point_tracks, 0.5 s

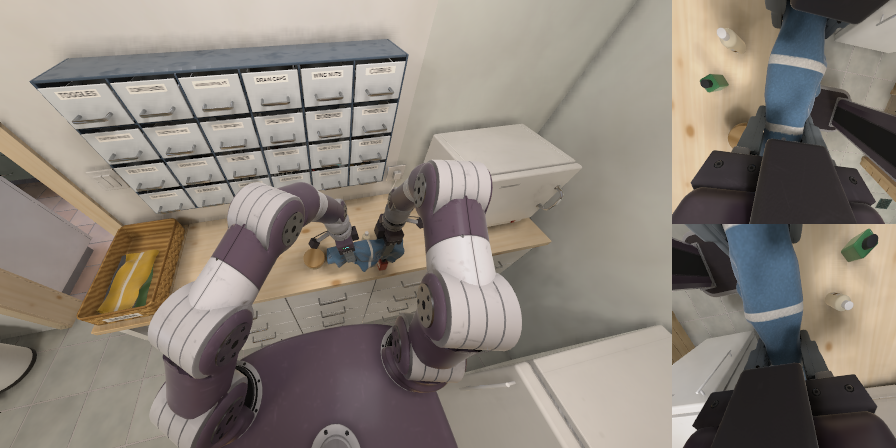R 164 77 781, -7 63 77, -19 -77 61, 44. L 44 94 765, 24 57 79, 20 76 -61, 48. Base. Head -11 52. Camera 829, 0 -62 -78
0: (391.0, 223.2, 0.688)
1: (385.0, 252.8, 0.761)
2: (379.2, 237.7, 0.800)
10: (340.3, 231.6, 0.671)
11: (350.3, 259.2, 0.744)
12: (345.8, 242.5, 0.786)
base: (0.000, 0.000, 0.000)
head: (-0.200, 0.899)

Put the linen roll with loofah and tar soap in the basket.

0: (390.7, 223.2, 0.687)
1: (384.6, 252.4, 0.761)
2: (379.0, 237.9, 0.799)
10: (339.9, 231.6, 0.670)
11: (349.9, 258.8, 0.745)
12: (345.5, 242.9, 0.784)
base: (-0.003, 0.012, 0.001)
